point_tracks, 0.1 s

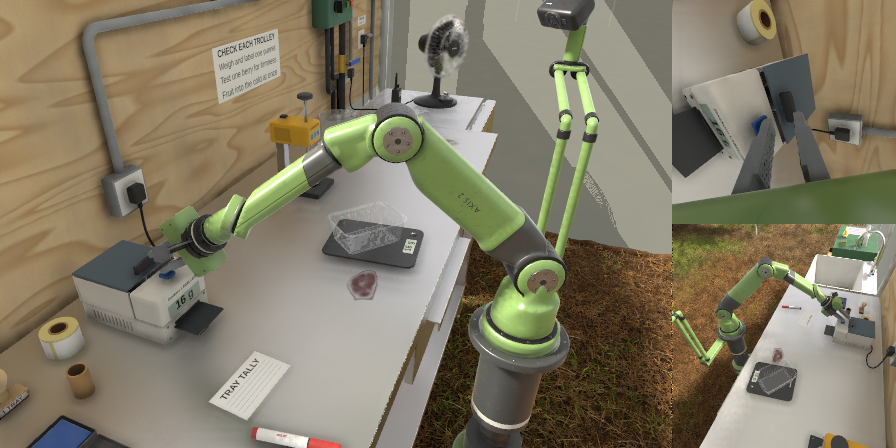R -326 69 900, -75 34 57, -53 -82 -22, 25. Camera 647, -1 -86 -50
0: (195.6, 239.8, 0.831)
1: (164.6, 270.3, 0.905)
2: (149.5, 250.7, 0.895)

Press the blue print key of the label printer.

0: (203.3, 235.8, 0.815)
1: (169.0, 262.9, 0.888)
2: (158.7, 249.3, 0.881)
